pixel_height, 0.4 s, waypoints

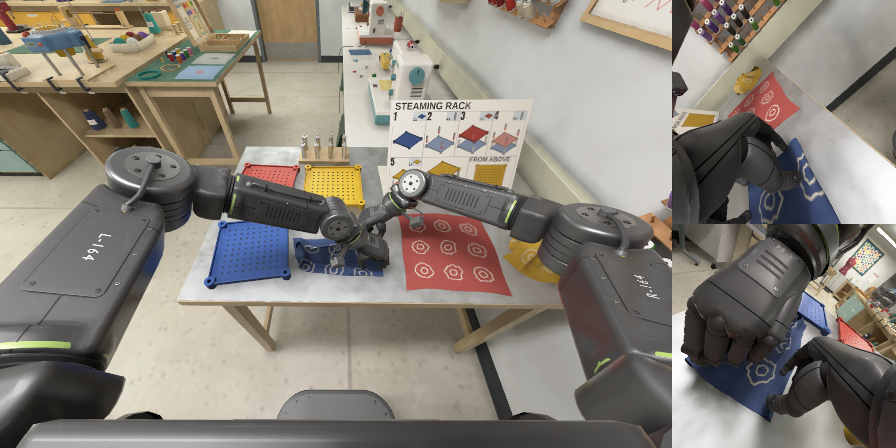R 91 535 388, 0 99 -11, -100 1 3, 18, tips 13 18 104, 13 60 105, 5 36 62, -8 34 55, -18 33 50. L 92 536 304, 0 100 1, -100 0 0, 18, tips 13 -18 105, 13 -61 105, 5 -36 62, -8 -34 55, -18 -33 50. Base. Head 0 50. Camera 564, 0 77 64, 100 0 0

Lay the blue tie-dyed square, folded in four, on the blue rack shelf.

R368242012500500500501t500501500i500500500m500500500l500500500 L371269011499500500500t500500500i500500500m500500500r500500500l500500500 B500500500
